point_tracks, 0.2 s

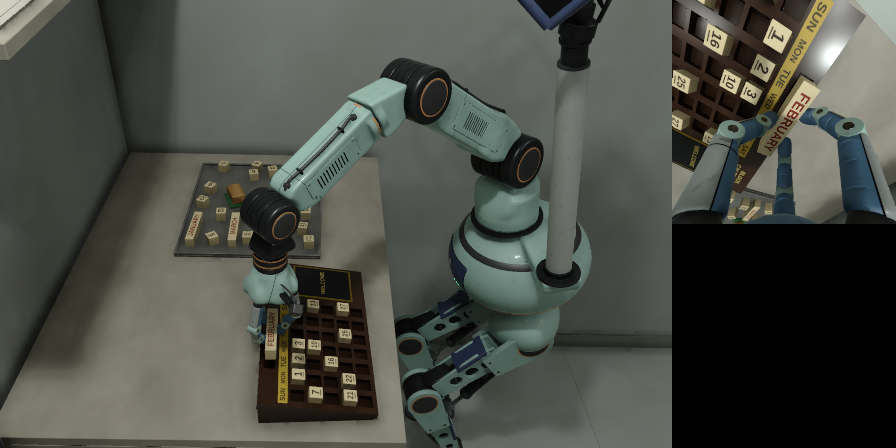R -120 190 1174, -5 81 58, -100 -2 -7, 32, tips 0 -17 149, 23 15 147, -23 15 148. Base. Camera 960, 2 -80 -60
0: (269.5, 276.3, 1.105)
1: (283.9, 326.1, 1.176)
2: (255.8, 325.9, 1.173)
3: (0.000, -0.017, 0.149)
4: (0.023, 0.015, 0.147)
5: (-0.023, 0.015, 0.148)
base: (0.000, 0.000, 0.000)

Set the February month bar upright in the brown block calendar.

0: (269.7, 282.6, 1.109)
1: (279.8, 331.1, 1.181)
2: (259.8, 330.9, 1.178)
3: (0.000, -0.007, 0.145)
4: (0.024, 0.010, 0.147)
5: (-0.022, 0.009, 0.146)
